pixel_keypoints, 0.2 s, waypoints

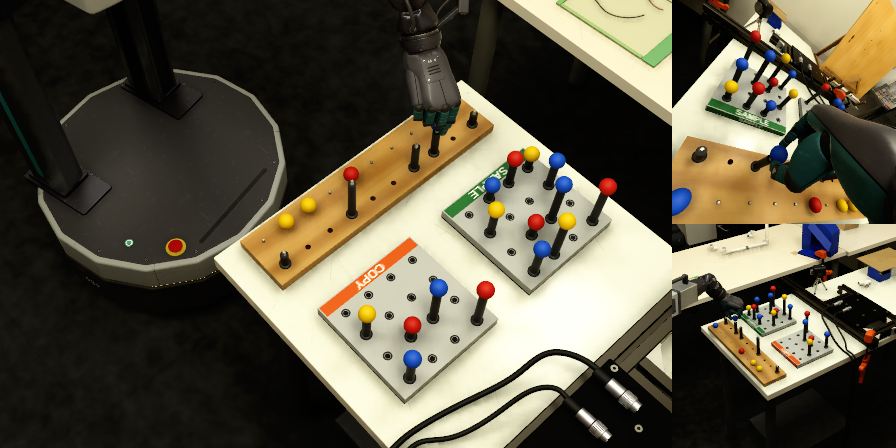R 170 -172 1433, 1 53 85, 35 79 -50, 6, tips 15 29 121, 16 66 122, 7 33 76, -8 29 69, -17 31 61. Base. Camera 1239, -1 -53 -85

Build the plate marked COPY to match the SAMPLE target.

R606277505597342504603355506t500504499i500496499m500500500r500500498l500501501 B500500500
